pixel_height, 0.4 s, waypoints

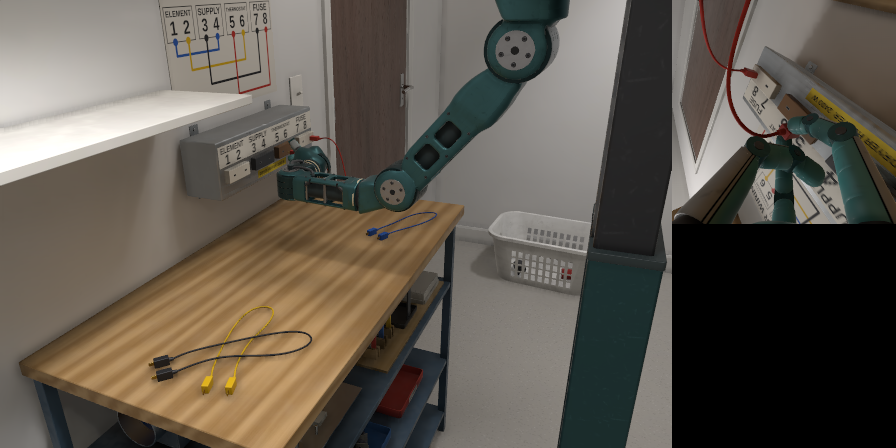R -111 397 1436, -28 -2 96, -96 -1 -28, 21, tips 0 30 106, 12 7 150, -11 6 149. Base. Camera 603, -1 39 92, 100 4 0

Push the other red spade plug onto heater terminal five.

R296152206498500499485t500500500i484491489m515491490 B500500500
